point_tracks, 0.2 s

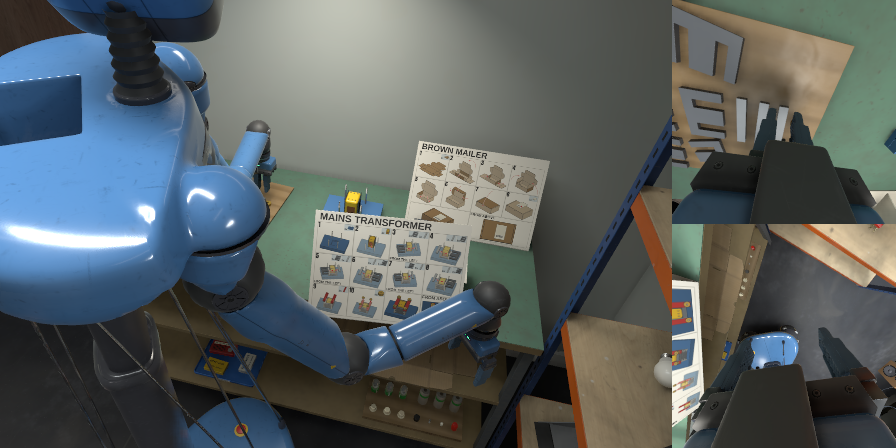R 306 322 1108, -4 76 65, 38 62 -69, 94. L -261 -132 1689, -4 76 65, 95 22 -20, 23. Base. Camera 1936, 4 -76 -65
0: (478.0, 329.3, 1.030)
1: (452.4, 341.4, 1.147)
2: (480.2, 381.2, 1.068)
10: (259.6, 157.5, 1.611)
11: (267.4, 187.3, 1.685)
12: (256.3, 184.8, 1.693)
base: (0.000, 0.000, 0.000)

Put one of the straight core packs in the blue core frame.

0: (477.9, 329.2, 1.029)
1: (452.4, 341.3, 1.147)
2: (480.2, 381.2, 1.068)
10: (260.0, 161.8, 1.622)
11: (267.7, 191.1, 1.696)
12: (256.6, 188.7, 1.705)
